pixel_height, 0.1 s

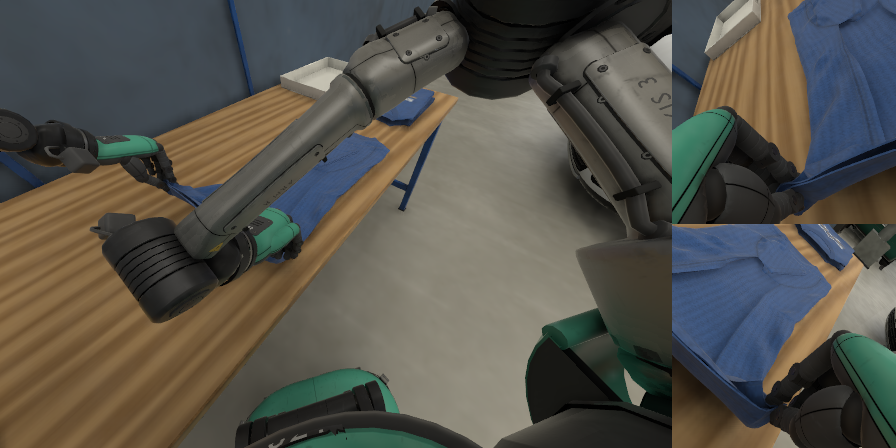R -97 345 210, 4 99 13, 35 -14 93, 0, tips 14 45 124, 23 54 127, 4 44 124, -13 47 122, -27 49 110. L -351 343 376, 6 99 13, -42 14 -90, 0, tips 15 -37 125, 22 -51 126, 3 -48 126, -13 -47 122, -28 -49 110. Base. Head -15 42. Camera 447, 3 78 62, 100 -4 0

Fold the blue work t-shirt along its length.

R266261085505496498500t508538476i496474487m502492495r500501500l500500500 L164191087504498498500t506456475i495526487m503513492r500500500l500500500 B500500500
